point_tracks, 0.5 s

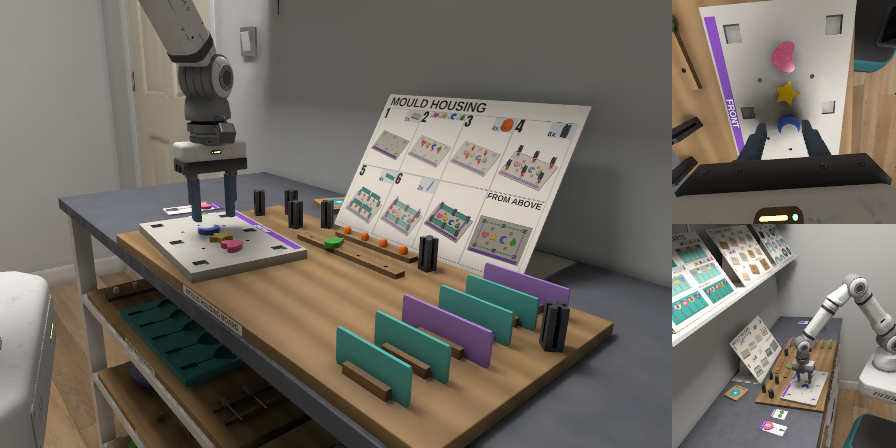R -211 -21 868, -2 96 29, -81 16 -56, 50. Camera 305, 2 -96 -29
0: (208.9, 141.1, 0.833)
1: (231.6, 208.1, 0.887)
2: (193.3, 213.9, 0.848)

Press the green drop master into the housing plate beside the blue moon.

0: (282.9, 133.2, 0.811)
1: (301.7, 202.3, 0.867)
2: (264.5, 208.6, 0.822)
